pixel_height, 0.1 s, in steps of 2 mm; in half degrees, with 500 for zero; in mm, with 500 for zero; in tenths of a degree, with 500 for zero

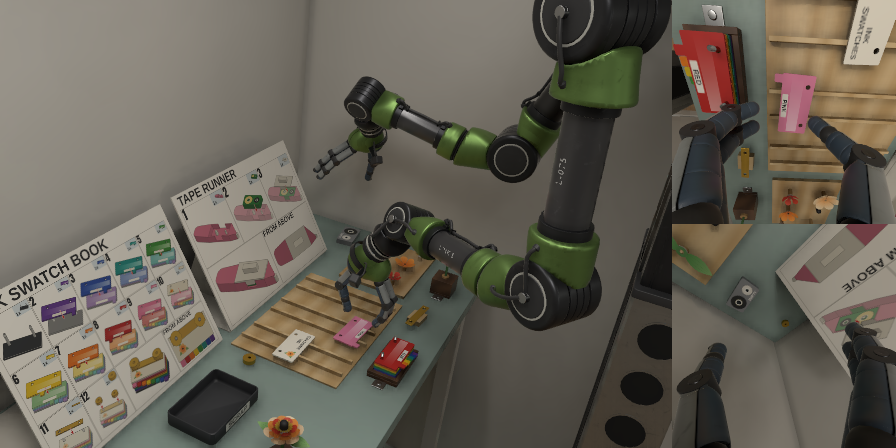R 83 644 1519, -37 90 23, -85 -22 -49, 126, tips 0 -75 146, 12 74 147, -12 74 147. L 128 780 1132, 1 100 0, -87 1 50, 54, tips 0 36 145, 12 -35 147, -12 -35 147. Base. Camera 1675, 4 46 89, 100 -9 0

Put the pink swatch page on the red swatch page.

R344172516t500500500i500500500m500500500 L356313439501501501501t500500500i500499500m500500500 B500500500
